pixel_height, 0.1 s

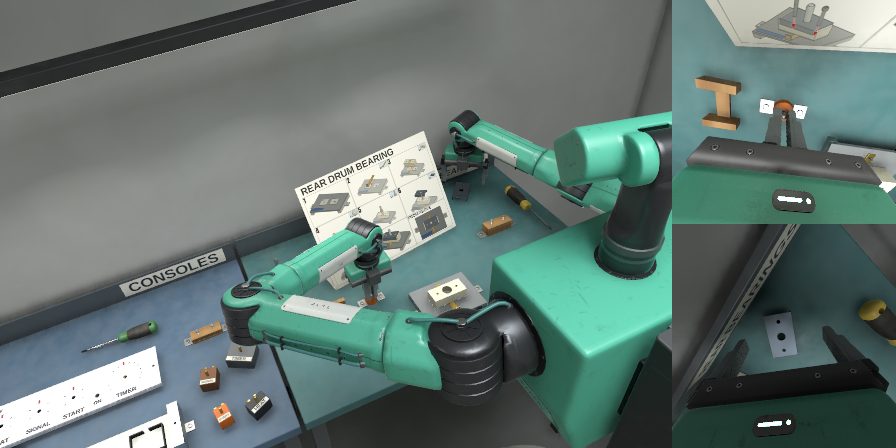R 279 1019 1323, 5 99 11, 94 -1 -34, 110. L -38 1045 905, 1 100 -1, 92 0 38, 8. Base. Camera 1074, -8 66 75, 99 12 0

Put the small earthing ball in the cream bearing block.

R463178056 L377287052500500500492 B500500500
